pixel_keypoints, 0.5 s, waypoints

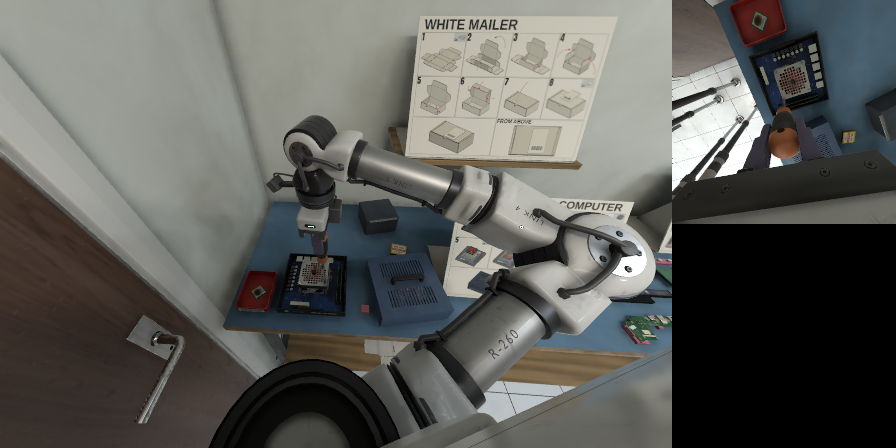R -34 40 490, 1 71 71, 15 -70 70, 31. Base. Head -16 45. Camera 620, 0 -71 -71

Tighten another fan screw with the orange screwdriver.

R480463494492533516477522475 E500500
